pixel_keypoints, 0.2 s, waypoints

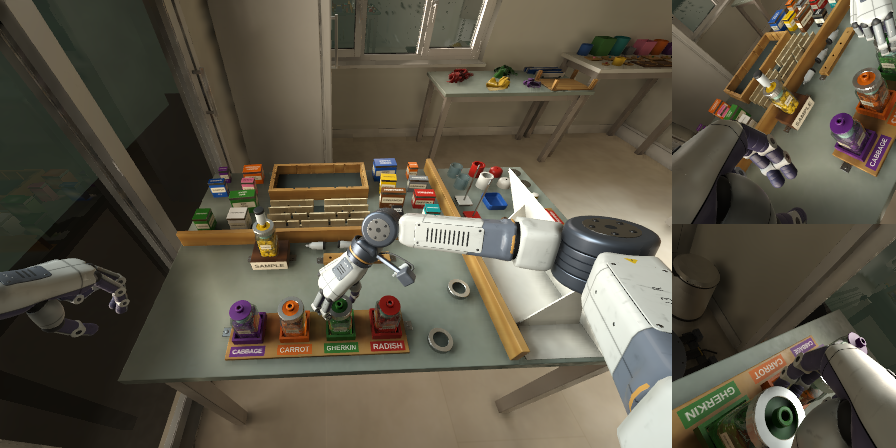R 8 187 618, 0 70 72, -87 36 -35, 51, tips 15 13 124, 24 80 126, 7 80 125, -10 42 56, -22 42 51. L -360 142 415, 0 70 72, -46 64 -62, 26, tips 15 -26 124, 23 -67 125, 6 -67 125, -10 -40 66, -21 -39 60. Base. Camera 699, 0 -70 -72

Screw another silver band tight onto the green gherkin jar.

R502578503513622479490617529t505546484i497476494m499478493r500500500l500500500 L207568502251655498283615505t501500499i500500500m500500500r500500500l500500500 B500500500
